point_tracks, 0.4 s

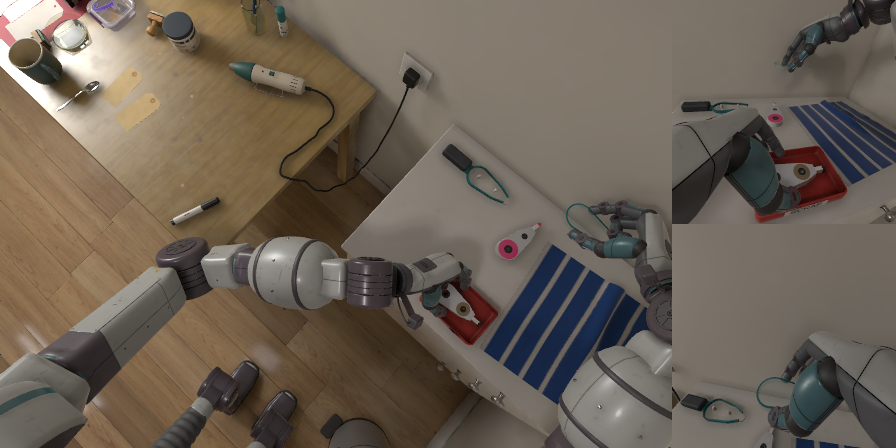R 500 -1 800, -42 -23 88, 69 -71 14, 28, tips 24 24 153, 24 90 155, 9 56 79. L 253 158 883, 45 57 69, -69 71 -14, 35, tips 22 -20 153, 22 -97 155, 9 -54 82. Base. Camera 1791, 0 -20 -98
0: (656.1, 238.9, 0.694)
1: (581.0, 231.5, 0.797)
2: (595.7, 214.0, 0.803)
3: (0.024, 0.024, 0.153)
4: (0.024, 0.090, 0.155)
5: (0.009, 0.056, 0.079)
10: (435.7, 268.4, 0.801)
11: (442.7, 305.0, 0.880)
12: (459.3, 286.5, 0.887)
13: (0.022, -0.020, 0.153)
14: (0.022, -0.097, 0.155)
15: (0.009, -0.054, 0.082)
base: (0.000, 0.000, 0.000)

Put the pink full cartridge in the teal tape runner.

0: (656.1, 238.8, 0.694)
1: (583.4, 228.7, 0.798)
2: (593.4, 216.7, 0.802)
3: (0.027, 0.062, 0.142)
4: (0.029, 0.051, 0.142)
10: (441.7, 265.8, 0.783)
11: (450.4, 304.3, 0.861)
12: (468.4, 277.6, 0.872)
13: (0.022, -0.010, 0.153)
14: (0.022, -0.107, 0.155)
15: (0.009, -0.054, 0.092)
